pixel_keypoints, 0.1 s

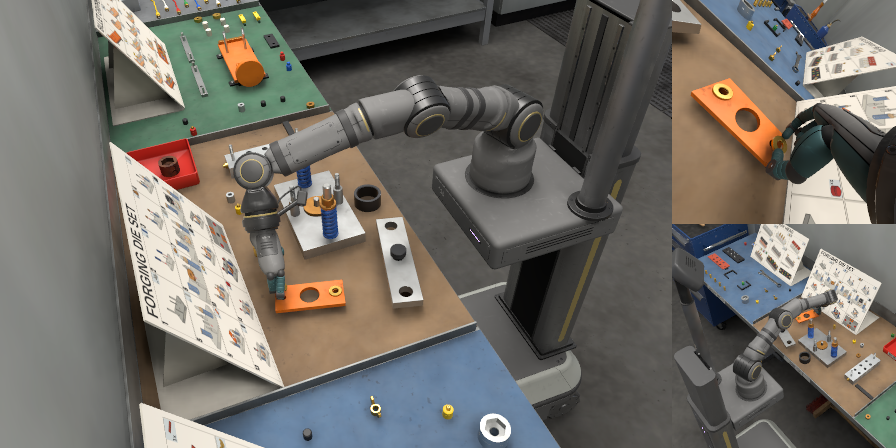R -101 118 1030, 7 75 66, 14 65 -75, 10, tips 15 23 90, 15 54 92, 5 38 53. Base. Camera 825, -5 -73 -69

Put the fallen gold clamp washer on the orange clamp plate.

R437532498445599494446611501t500503498i501495497m500500501 B500500500
